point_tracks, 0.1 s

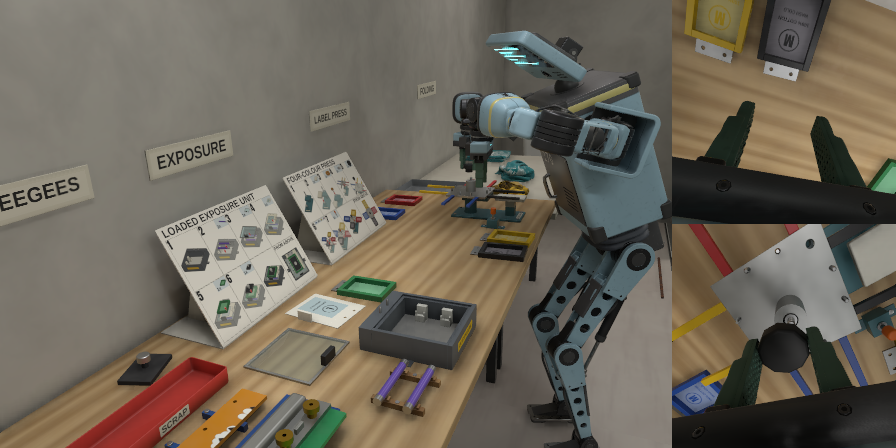R 489 -213 1933, 6 95 31, 69 19 -70, 40. L 428 -127 1550, 7 95 31, -41 31 -86, 52. Base. Camera 609, -6 -95 -31
0: (468.7, 132.5, 1.896)
1: (460.9, 164.3, 1.954)
2: (475.2, 166.1, 1.912)
10: (481.0, 139.3, 1.513)
11: (478.1, 182.9, 1.519)
12: (482.3, 177.0, 1.581)
base: (0.000, 0.000, 0.000)

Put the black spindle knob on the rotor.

0: (469.3, 132.6, 1.894)
1: (462.7, 164.7, 1.948)
2: (474.8, 166.1, 1.913)
10: (480.9, 139.3, 1.514)
11: (478.0, 182.8, 1.520)
12: (482.2, 177.0, 1.582)
